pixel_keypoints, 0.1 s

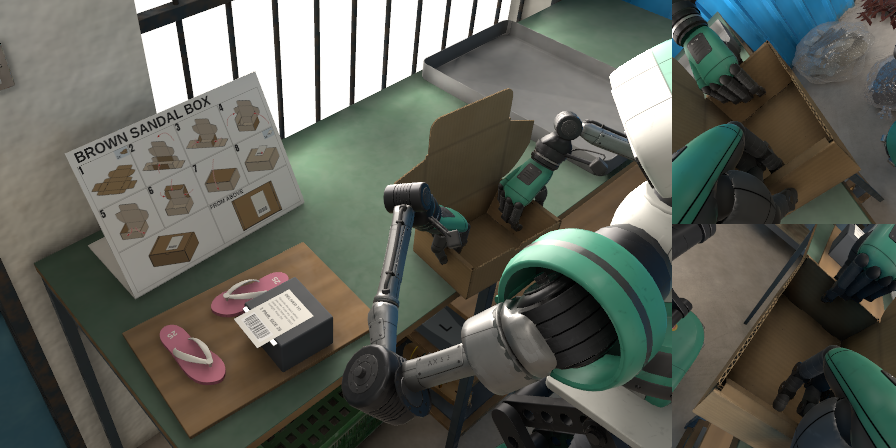R 382 -1 1477, 5 70 71, -82 43 -37, 31, tips 15 4 124, 21 56 120, 6 44 76, -11 40 67, -22 39 60. L 210 66 1371, -2 72 69, -82 38 -43, 0, tips 16 -43 122, 16 -61 124, 7 -46 62, -10 -43 56, -22 -41 51. Base. Camera 1867, 1 -73 -69

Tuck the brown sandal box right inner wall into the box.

R690433501696485505667511497t500489500i495547504m500500499r500500499l500500500 L616486505603558504610552504t504476487i504527488m500500500r500501500l500500500 B500500500
